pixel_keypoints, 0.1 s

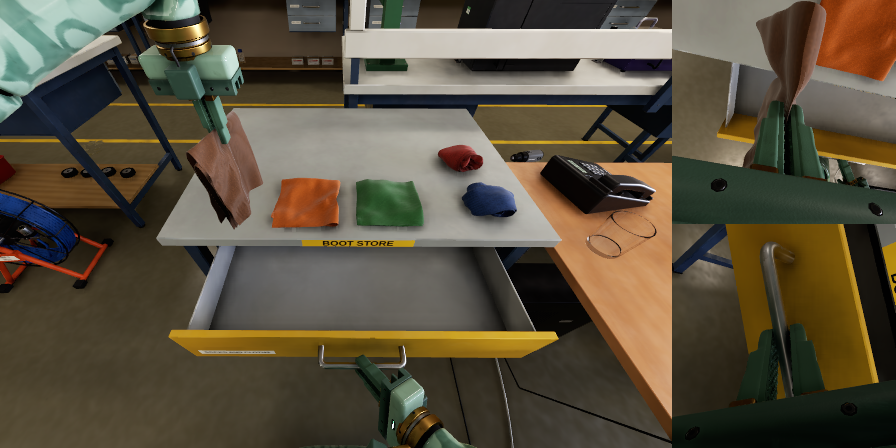R 51 271 485, -53 -27 80, 0 -95 -32, 12. L -192 -147 423, 0 63 77, 100 1 -1, 3. Base. Head 0 49. Camera 1261, 0 -66 -75

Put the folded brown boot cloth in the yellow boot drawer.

R577804484526723483527711491 L351241498390366498379366498 B500500500 E500500
